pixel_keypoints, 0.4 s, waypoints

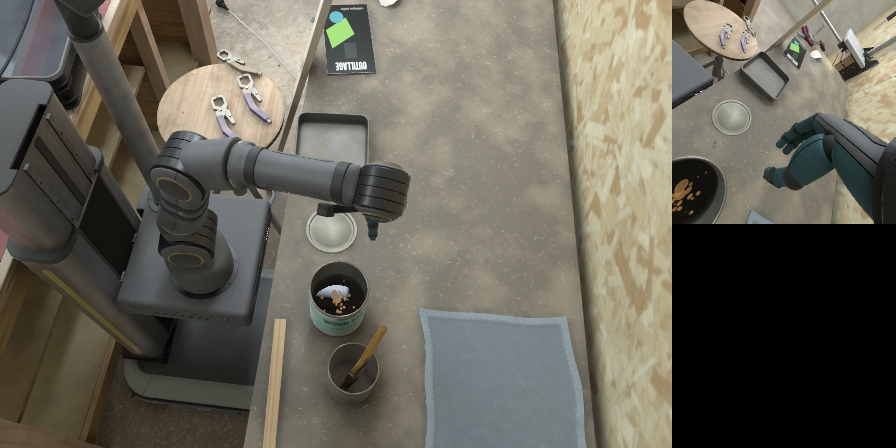R 66 1 917, -2 66 76, 21 -74 64, 30, tips 13 18 104, 18 60 106, 4 60 105. Camera 1015, 3 -46 -89

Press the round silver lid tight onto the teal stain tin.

R528415622539510589532490590t500500500i500500500m500500500
